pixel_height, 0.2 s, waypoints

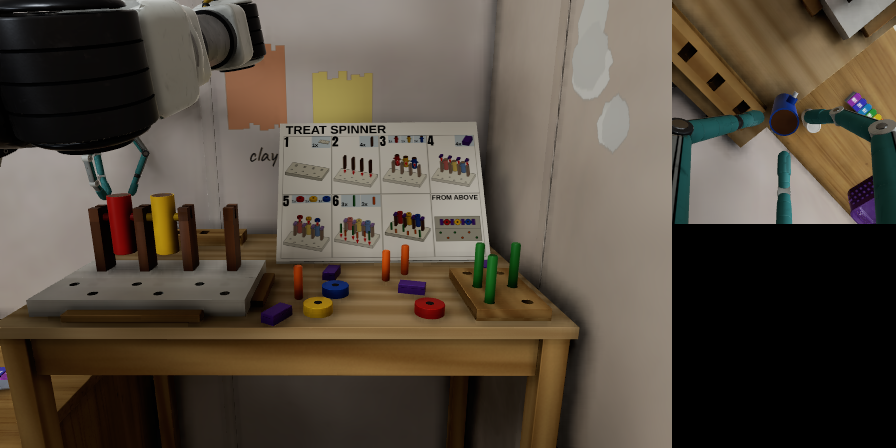R -469 158 931, 0 100 0, -94 0 -33, 51, tips 0 -32 199, 28 16 199, -28 16 199. Camera 287, 0 24 97, 100 1 0

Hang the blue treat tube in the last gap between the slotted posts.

R114198114500499500501t500500500i500500500m500500500
